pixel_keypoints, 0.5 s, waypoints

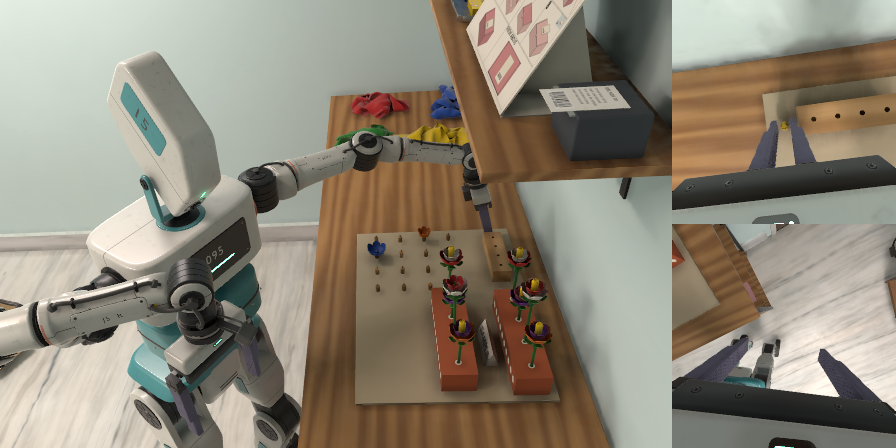R -186 291 996, 8 79 61, -59 53 -61, 128. L 450 9 1758, 31 75 58, -2 62 -79, 22. Base. Camera 1164, -8 -79 -61

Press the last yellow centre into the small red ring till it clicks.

R375685500 L642458502649509507649502497 B500500500
